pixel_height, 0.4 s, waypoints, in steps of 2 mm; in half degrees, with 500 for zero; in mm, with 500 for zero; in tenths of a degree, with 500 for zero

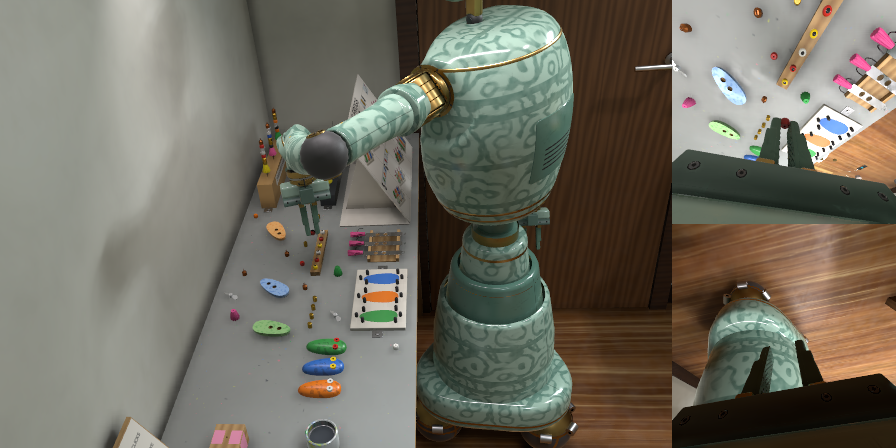R 483 1396 1807, -2 93 -38, 100 -1 -7, 30. L -163 930 1344, 5 96 -27, 98 0 18, 11. Base. Camera 1866, -6 56 82, 99 11 0

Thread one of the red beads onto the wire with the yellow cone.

R530245235 L298202477501509500490 B500500500
